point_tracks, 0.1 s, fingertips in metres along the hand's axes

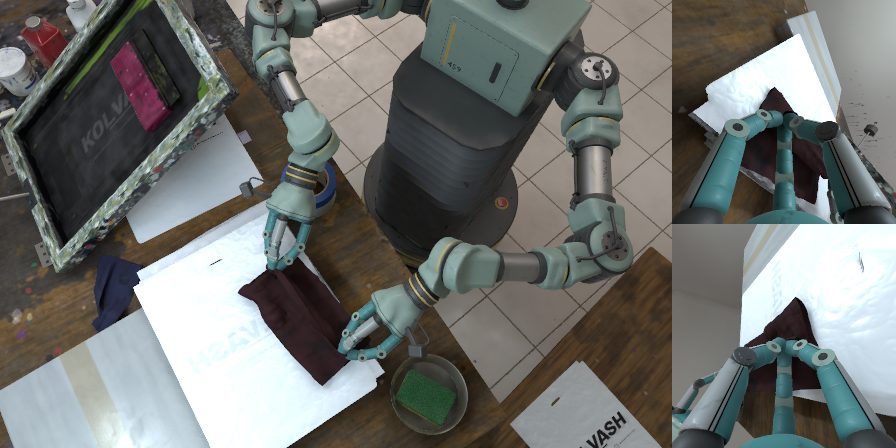R -115 69 972, -31 94 13, 17 -7 98, 0, tips 0 -5 148, 2 6 147, -9 5 150. L 21 215 907, -73 63 26, -42 -11 -90, 0, tips 0 7 147, 10 -4 146, -5 -2 147. Camera 1029, 0 -40 -91
0: (293.1, 199.0, 0.956)
1: (272.0, 260.7, 0.962)
2: (275.1, 259.1, 0.981)
3 thumb: (0.000, -0.005, 0.148)
4 index: (0.002, 0.006, 0.147)
5 middle: (-0.009, 0.005, 0.150)
10: (399.8, 306.0, 0.876)
11: (344.7, 346.9, 0.898)
12: (349.3, 345.6, 0.917)
13 thumb: (0.000, 0.007, 0.147)
14 index: (0.010, -0.004, 0.146)
15 middle: (-0.005, -0.002, 0.147)

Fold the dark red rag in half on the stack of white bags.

0: (293.6, 199.0, 0.961)
1: (272.8, 261.3, 0.960)
2: (277.7, 258.6, 0.993)
3 thumb: (0.000, 0.012, 0.138)
4 index: (-0.013, -0.008, 0.134)
5 middle: (0.014, -0.009, 0.134)
10: (401.1, 305.6, 0.879)
11: (345.5, 346.2, 0.900)
12: (351.2, 344.7, 0.923)
13 thumb: (0.000, -0.008, 0.139)
14 index: (-0.007, 0.004, 0.136)
15 middle: (0.013, 0.008, 0.134)
